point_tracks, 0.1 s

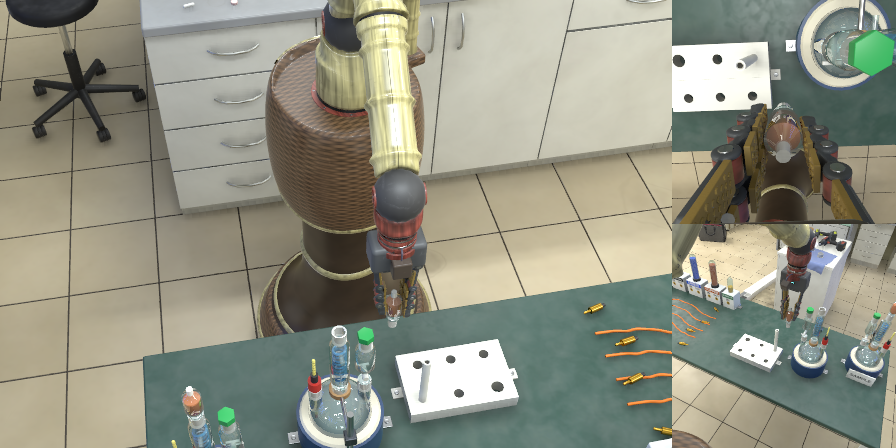R 101 139 1547, 2 66 75, -98 15 -11, 28. Camera 1568, -1 -66 -75
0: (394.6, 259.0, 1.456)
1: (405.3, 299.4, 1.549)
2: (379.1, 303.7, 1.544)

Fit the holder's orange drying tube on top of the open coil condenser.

0: (385.4, 248.2, 1.410)
1: (388.9, 291.7, 1.501)
2: (377.4, 293.5, 1.499)
